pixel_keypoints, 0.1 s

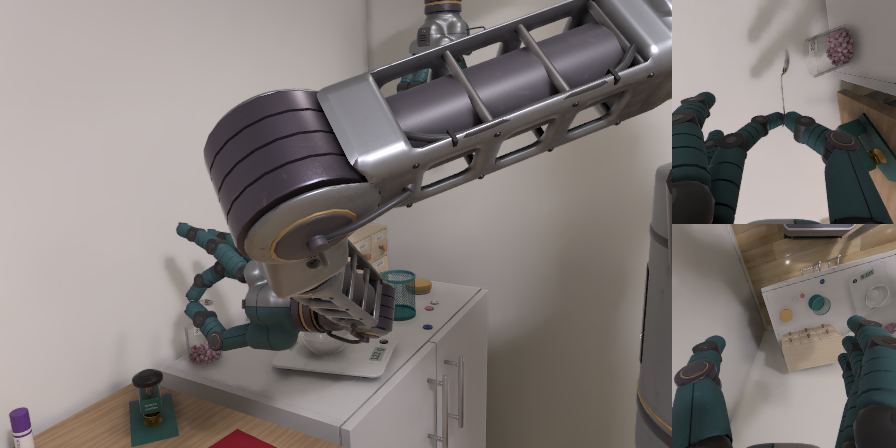R 254 -251 1361, 5 97 23, -72 19 -67, 202, tips 0 -119 232, 37 116 235, 0 116 235, -37 116 235. L -248 141 1037, -85 5 52, -2 99 -13, 0, tips 0 14 231, 37 -124 232, 0 -11 234, -37 -127 232. Camera 525, -4 -97 -23

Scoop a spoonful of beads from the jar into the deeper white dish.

R605263500632336500576346500 L414616500363625500363603500t500484493i500500500m500526487r500500500
